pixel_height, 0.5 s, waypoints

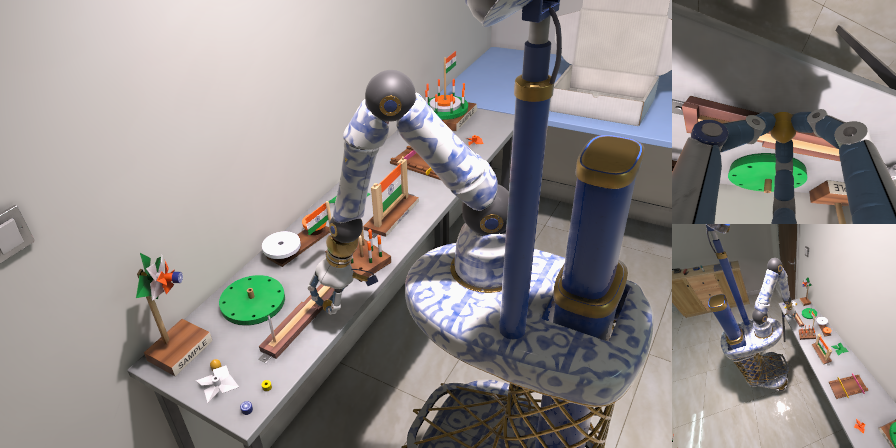R -132 1051 1110, -27 96 6, -67 -15 -73, 18, tips 0 -17 145, 14 8 146, -15 9 146. Base. Camera 1106, -6 59 81, 99 11 0

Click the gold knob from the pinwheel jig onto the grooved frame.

R337258135500519500501t500526484i467482473m533481473 B500500500
